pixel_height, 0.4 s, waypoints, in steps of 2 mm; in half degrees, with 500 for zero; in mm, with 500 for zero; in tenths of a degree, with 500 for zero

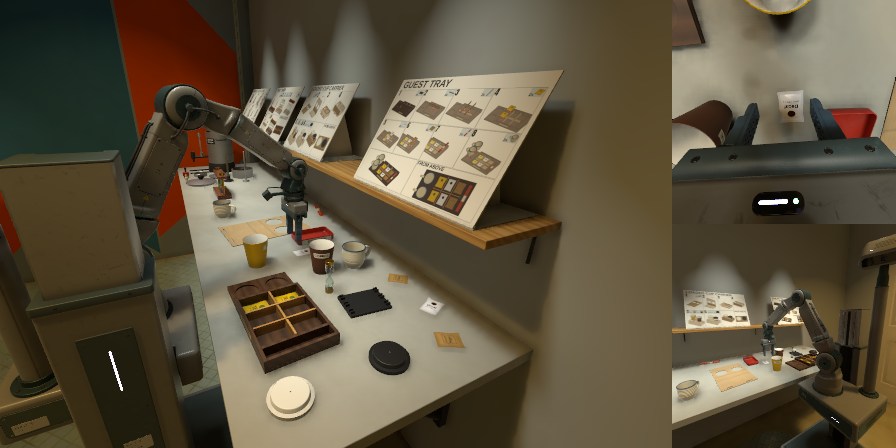R -134 428 979, -2 100 -1, -50 0 87, 61. Base. Camera 1264, 1 37 93, 100 -2 0

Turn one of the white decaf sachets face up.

R301242394501501498500 B500500500
